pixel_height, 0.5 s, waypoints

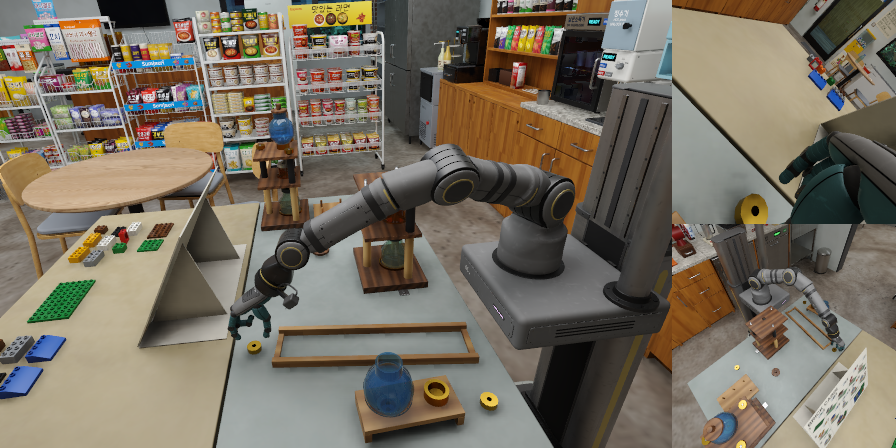R -205 567 620, 0 100 0, -100 0 -8, 29, tips 13 10 104, 13 68 105, 5 36 62. Base. Camera 615, -2 46 89, 100 5 0

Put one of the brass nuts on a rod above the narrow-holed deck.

R252342022501501501494t500502500i500498500m500500500 B500500500
